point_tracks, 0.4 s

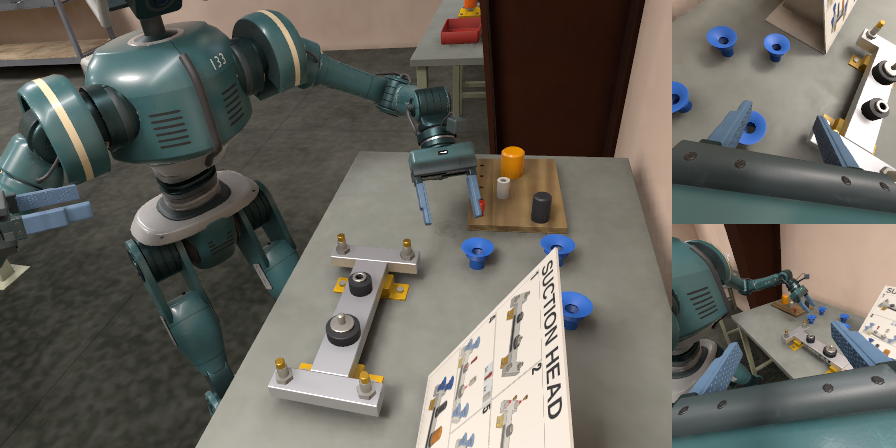R -341 -29 671, 83 -26 49, 55 23 -80, 110. L 203 -17 903, 15 97 -20, -99 15 2, 76. Base. Camera 1500, -13 -81 -57
0: (-35.7, 224.7, 0.612)
1: (67.1, 191.8, 0.723)
2: (81.1, 211.6, 0.619)
10: (438.3, 149.0, 0.927)
11: (423.9, 217.5, 0.904)
12: (478.3, 209.1, 0.901)
base: (0.000, 0.000, 0.000)

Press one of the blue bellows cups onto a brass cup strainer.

0: (-35.6, 224.7, 0.612)
1: (67.1, 191.8, 0.723)
2: (81.2, 211.6, 0.619)
10: (481.3, 158.8, 0.919)
11: (486.9, 228.9, 0.885)
12: (533.1, 211.3, 0.907)
